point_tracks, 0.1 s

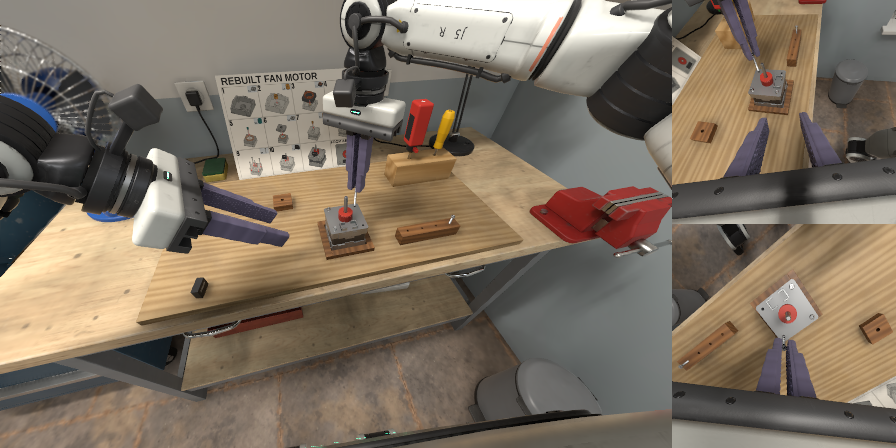R 43 -86 476, 0 70 72, -85 -38 36, 8. L -101 3 360, 62 24 75, 49 63 -61, 47. Base. Camera 1331, 0 -69 -72
0: (359.9, 125.9, 0.390)
1: (361.2, 184.8, 0.471)
2: (349.5, 180.7, 0.481)
10: (189.4, 201.7, 0.270)
11: (278.9, 239.2, 0.339)
12: (265.6, 212.6, 0.380)
base: (0.000, 0.000, 0.000)

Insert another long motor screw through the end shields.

0: (360.0, 127.5, 0.392)
1: (359.6, 185.3, 0.474)
2: (351.3, 182.3, 0.482)
